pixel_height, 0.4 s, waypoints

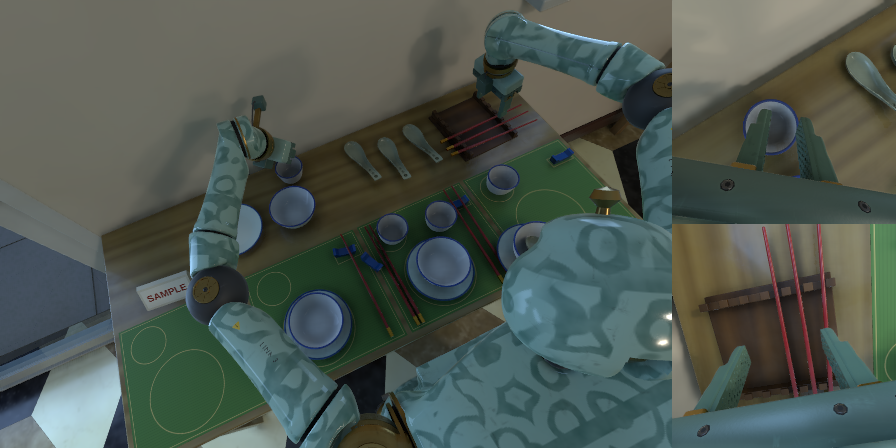R 336 683 665, 19 98 11, 48 0 -88, 69. L -185 664 531, 20 84 51, 93 0 -37, 26. Base. Camera 784, -8 89 44, 100 9 0

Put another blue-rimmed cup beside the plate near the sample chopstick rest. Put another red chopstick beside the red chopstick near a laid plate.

R489100102501504500500 L282149120502500501500 B500500500
